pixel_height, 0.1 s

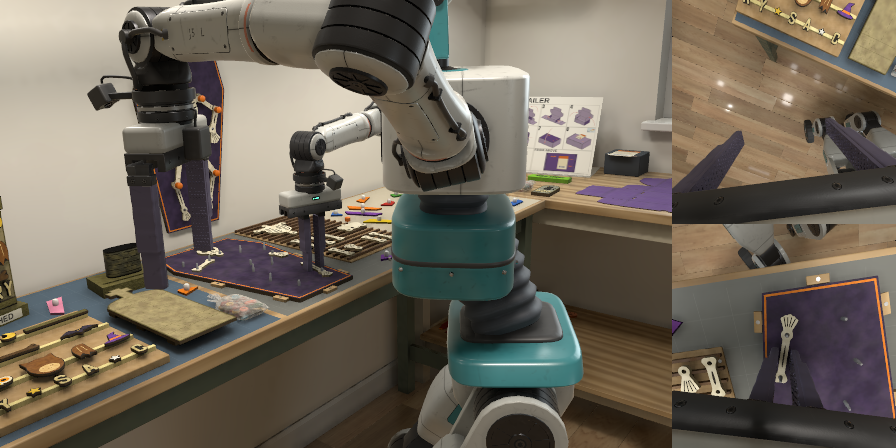R -66 457 1336, 0 100 0, -85 0 -53, 18. L -196 241 743, 0 100 0, 18 0 98, 128. Base. Camera 478, -1 27 96, 100 4 0

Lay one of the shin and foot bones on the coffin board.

R313261025500500500507 L180257237 B500500500
